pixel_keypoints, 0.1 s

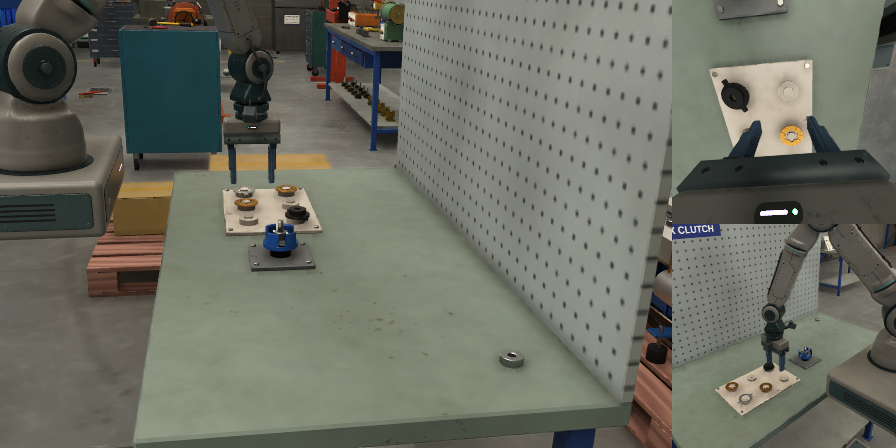R -170 -96 1498, -2 95 33, -99 3 -16, 65. Base. Camera 498, 2 -95 -33

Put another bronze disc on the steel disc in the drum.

R411344527432428526391429527 B500500500
